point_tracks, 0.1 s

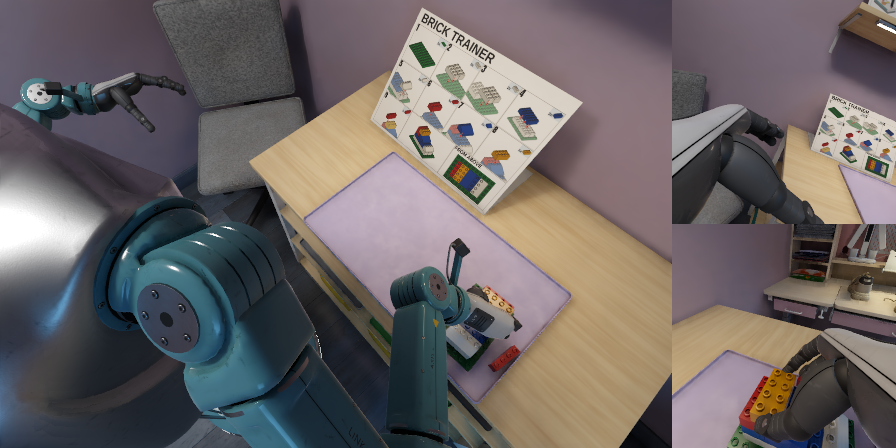R 299 153 644, 47 -2 88, 70 62 -36, 38, tips 15 12 125, 14 84 125, 7 45 63. L -382 -260 759, 87 46 16, -39 85 -34, 96, tips 15 12 123, 21 -106 124, 4 -106 125. Base. Camera 748, -5 -47 -88
0: (488.7, 321.4, 0.538)
1: (479.9, 293.6, 0.654)
2: (506.3, 315.0, 0.634)
3: (0.015, 0.012, 0.125)
4: (0.014, 0.084, 0.125)
5: (0.007, 0.045, 0.063)
10: (110.9, 77.6, 0.739)
11: (148.7, 126.0, 0.739)
12: (177.9, 87.6, 0.779)
13: (0.015, 0.012, 0.123)
14: (0.021, -0.106, 0.124)
15: (0.004, -0.106, 0.125)
base: (0.000, 0.000, 0.000)

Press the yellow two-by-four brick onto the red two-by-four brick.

0: (489.0, 322.5, 0.538)
1: (483.3, 297.4, 0.652)
2: (502.8, 313.2, 0.636)
3: (0.017, 0.043, 0.118)
4: (0.018, 0.052, 0.119)
10: (110.9, 77.7, 0.739)
11: (148.8, 126.0, 0.738)
12: (178.0, 87.6, 0.778)
